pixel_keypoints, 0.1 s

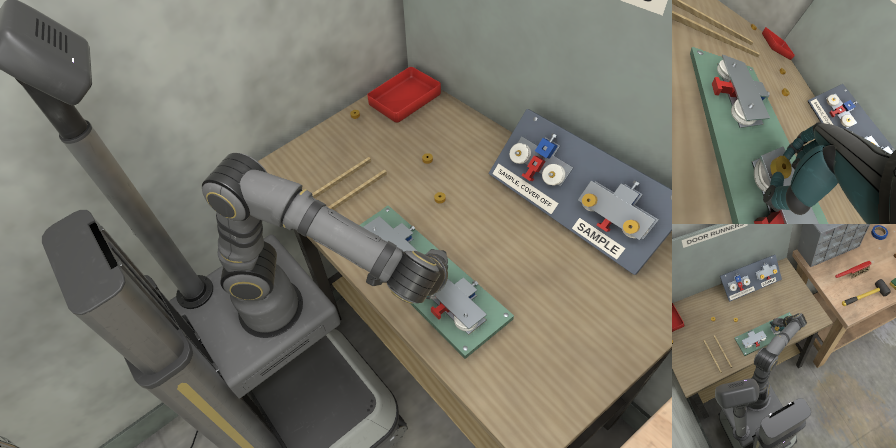R 184 112 975, 17 61 77, 45 -74 49, 11, tips 14 23 90, 14 55 91, 6 37 61. Base. Camera 891, -17 -61 -77

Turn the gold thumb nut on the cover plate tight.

R594533501591592507600584495t502521490i504481488m500500497 B500500500
